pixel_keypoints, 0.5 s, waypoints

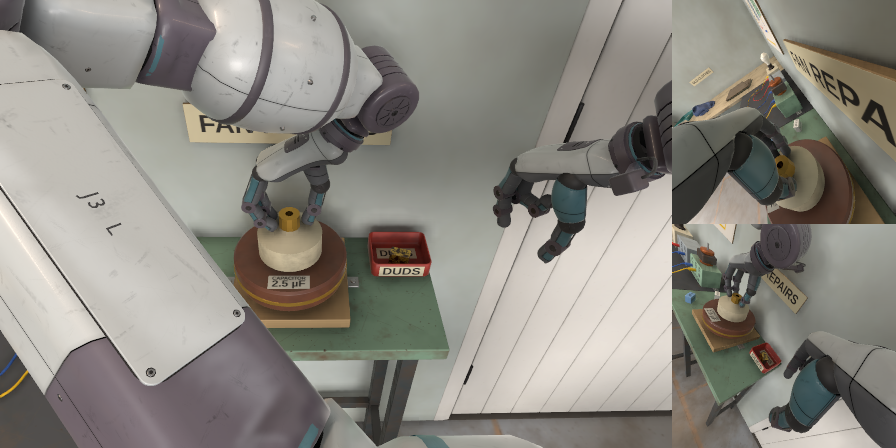R 264 11 639, -4 75 66, -51 -58 64, 35, tips 21 20 154, 21 96 155, 9 54 92. L -74 -14 735, -4 75 66, 99 -4 11, 38, tips 22 -29 153, 33 -87 154, 9 -87 154. Base. Camera 1432, 4 -76 -65

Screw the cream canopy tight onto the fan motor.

R718402500704531497672493502t500500500i501501500m500500499 L451390501468486500439487502t499496500i500506500m500505500 B500500500
